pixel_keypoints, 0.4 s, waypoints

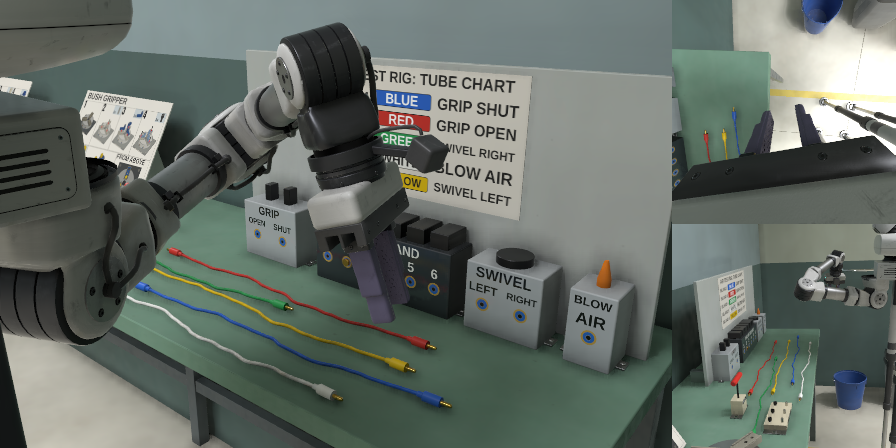R 50 72 620, 28 93 21, -42 32 -85, 32. Base. Camera 521, -1 -95 -33

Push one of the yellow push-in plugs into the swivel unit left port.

R498463738546591702525617719 B500500500
